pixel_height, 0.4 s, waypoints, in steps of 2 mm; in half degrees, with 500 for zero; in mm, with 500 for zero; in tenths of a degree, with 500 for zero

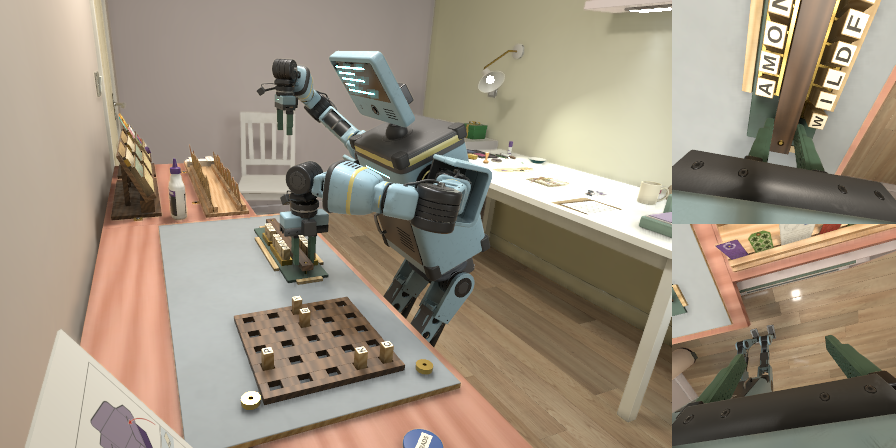R -177 252 1665, 0 100 0, -38 0 92, 110. L -61 473 1024, 0 100 0, 92 0 39, 28. Base. Camera 1509, 2 35 94, 100 -4 0

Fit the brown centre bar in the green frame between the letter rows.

R284128629 L302261514500500500472 B500501500
